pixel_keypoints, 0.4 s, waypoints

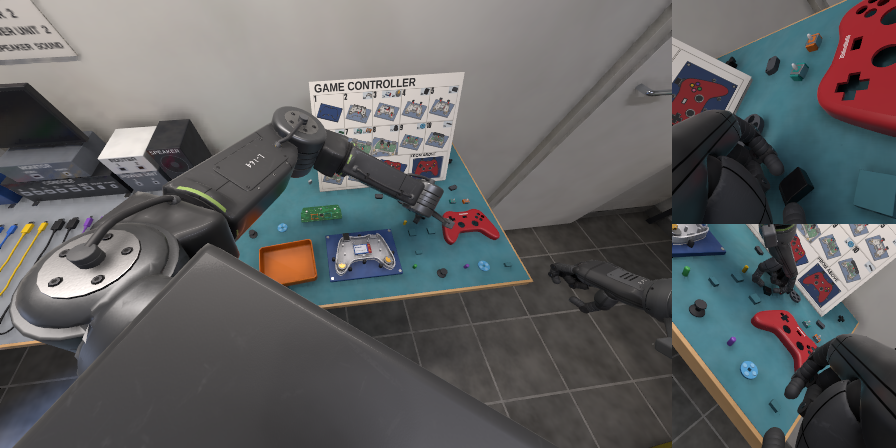R 445 132 441, 0 52 85, -36 -80 49, 15, tips 14 20 91, 14 59 91, 5 37 63, -8 34 56, -17 33 50. L 254 -27 680, 0 52 85, -56 71 -43, 15, tips 14 -20 90, 14 -58 92, 5 -37 62, -8 -34 55, -18 -33 50. Base. Head 29 59. Camera 569, 0 -52 -85

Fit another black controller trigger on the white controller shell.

R791567500732613497715584503t500500500i500499500m500500500r500500500l500500500 L596448504580490506583481500t500495500i501508500m500500501l500500500 B500500500
